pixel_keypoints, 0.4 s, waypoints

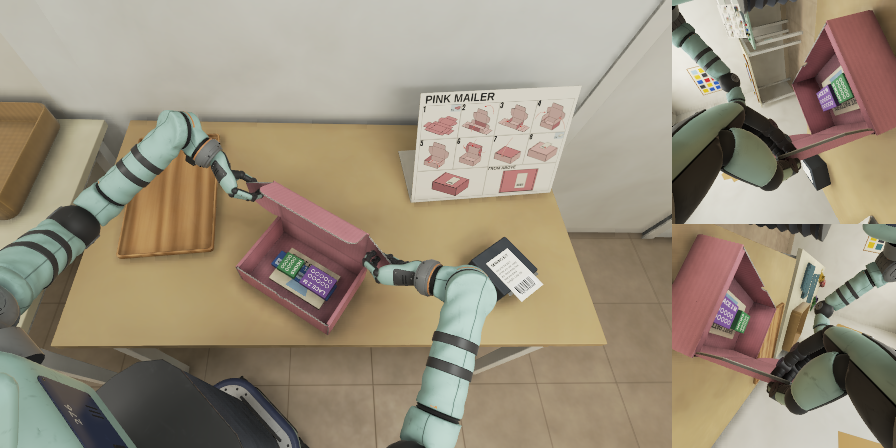R 91 67 768, -21 -42 89, -97 18 -14, 2, tips 13 33 102, 17 45 102, 3 52 104. L -172 -79 840, 78 14 61, -22 -85 47, 1, tips 13 -33 102, 17 -44 102, 4 -51 103. Base. Camera 897, 4 -49 -87

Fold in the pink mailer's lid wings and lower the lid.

R563597499546547499538549500t502519492i500490497m501490496 L371430500423442498424451501t503484494i499506498m500508498 B500500500
